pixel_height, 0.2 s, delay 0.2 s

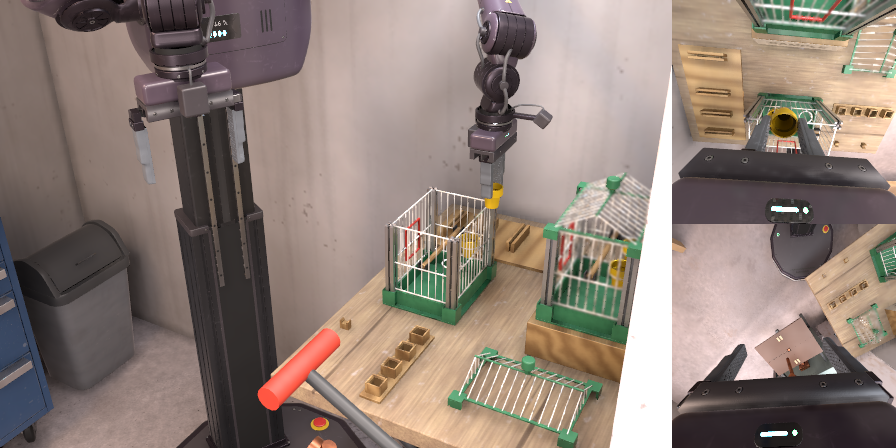R -202 384 918, 0 100 0, 88 0 47, 110. L 265 617 1300, 1 100 0, -54 1 -84, 39. Base. Camera 863, -2 47 88, 100 4 0

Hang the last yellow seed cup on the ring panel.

R193162478500500500500 L457194241500500501494 B500500500
